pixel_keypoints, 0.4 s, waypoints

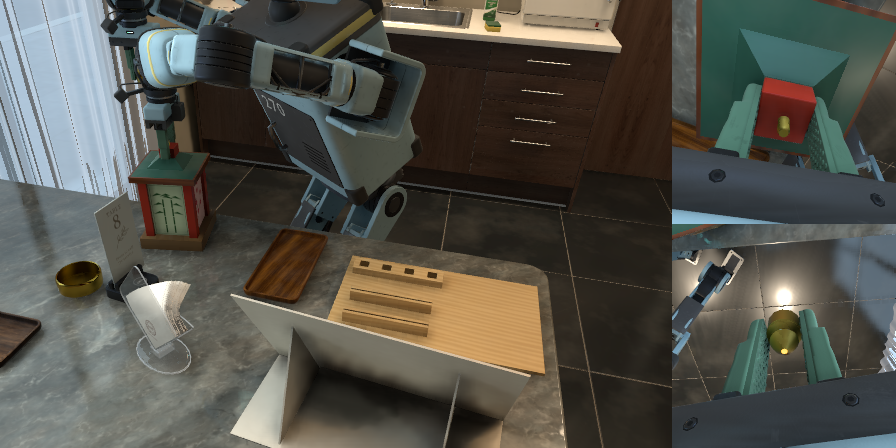R -475 -364 1350, -3 84 54, -100 -7 6, 25. L -389 -172 1283, -3 85 52, 5 -52 85, 36. Base. Camera 783, 3 -85 -53

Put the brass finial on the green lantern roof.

R298201500310276501302276499 L327319504336387500331400507
